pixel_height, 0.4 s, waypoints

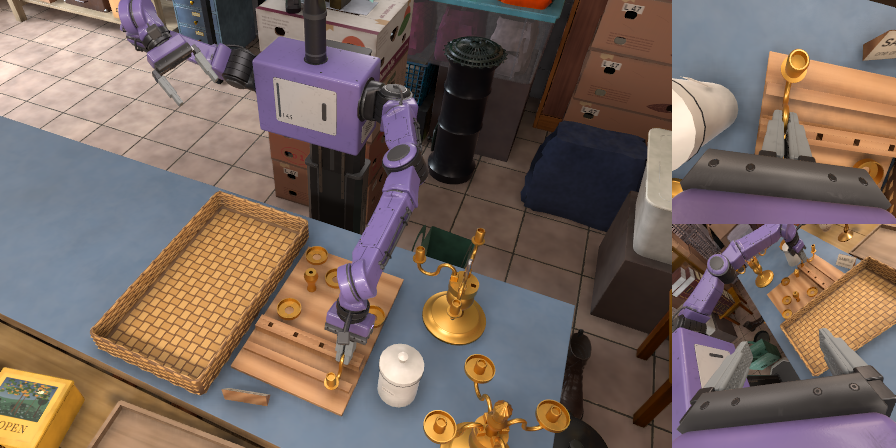R -334 667 1100, 61 66 -45, -73 24 -64, 94. L 24 1027 589, -11 96 -25, -91 0 41, 9. Base. Camera 1101, 0 72 70, 100 -1 0

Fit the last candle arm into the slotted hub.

R195087434 L344346111498500501491 B500500501
